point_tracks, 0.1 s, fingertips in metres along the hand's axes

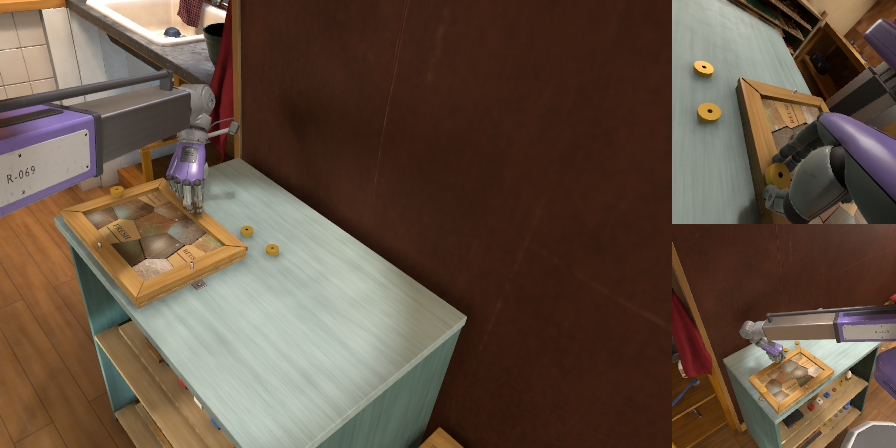R -313 -45 1152, -10 81 58, 0 59 -81, 24, tips 16 27 122, 24 65 123, 6 66 123, -8 29 65, -17 31 57. Base. Camera 719, 10 -81 -58
0: (192.6, 156.0, 1.082)
1: (198.3, 197.6, 1.170)
2: (194.0, 208.4, 1.135)
3 thumb: (0.016, 0.027, 0.122)
4 index: (0.024, 0.065, 0.123)
5 middle: (0.006, 0.066, 0.123)
6 ring: (-0.008, 0.029, 0.065)
7 little: (-0.017, 0.031, 0.057)
base: (0.000, 0.000, 0.000)

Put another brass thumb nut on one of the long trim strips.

0: (192.5, 156.0, 1.082)
1: (193.0, 197.6, 1.167)
2: (199.1, 208.4, 1.136)
3 thumb: (0.015, 0.025, 0.122)
4 index: (0.024, 0.068, 0.123)
5 middle: (0.006, 0.070, 0.123)
6 ring: (-0.008, 0.029, 0.064)
7 little: (-0.016, 0.031, 0.058)
